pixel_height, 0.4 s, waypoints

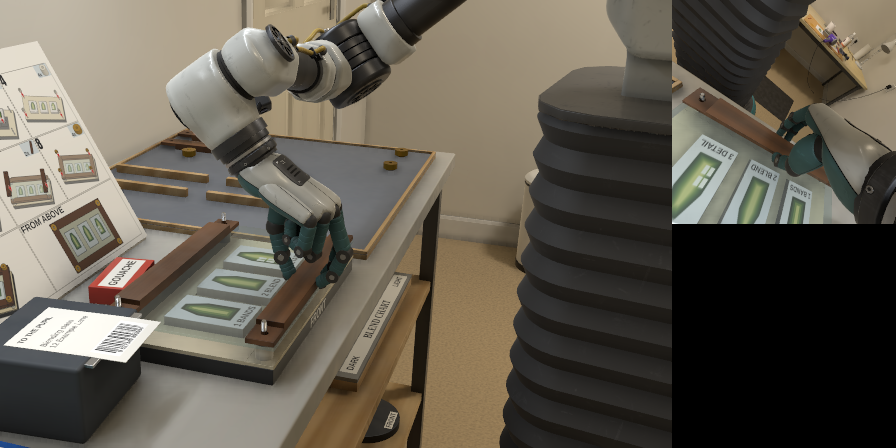R -22 374 843, 1 100 0, 96 -1 -27, 25, tips 15 27 124, 24 67 125, 6 68 125, -10 43 56, -22 42 51. Base. Camera 434, 1 35 94, 100 -3 0

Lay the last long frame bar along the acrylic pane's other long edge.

R305270059501501500507t500495500i500504500m500504500r500500500l501499501 B500500500
